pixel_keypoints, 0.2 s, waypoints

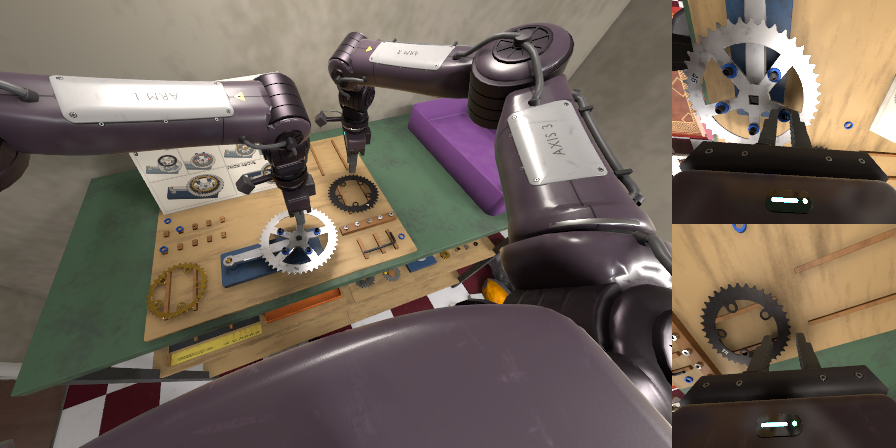R 47 -184 687, 0 56 83, -9 -82 56, 34. L -91 -20 553, 0 57 82, -33 -78 53, 17. Base. Camera 1388, 0 -56 -83

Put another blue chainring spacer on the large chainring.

R517356500515418500513400500 L455437509462484499463493516 B500500500
